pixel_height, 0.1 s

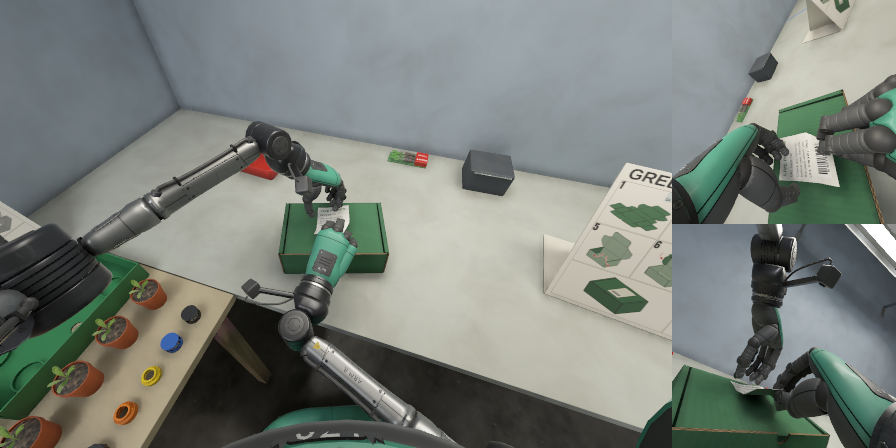R 0 456 363, 22 53 82, 31 -84 46, 0, tips 15 43 124, 23 51 124, 7 50 125, -10 43 56, -22 42 51. L -27 459 433, -7 100 -1, -88 -7 -48, 42, tips 15 -18 124, 21 -75 125, 4 -75 125, -13 -76 122, -27 -78 109. Base. Head -3 46. Camera 576, 0 76 64, 100 0 0

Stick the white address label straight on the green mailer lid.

R334231119t496510496i499495497m499494497r500499500l500500500 L323212103t500500500i500500500m500501500r500499500l500500500 B500500500
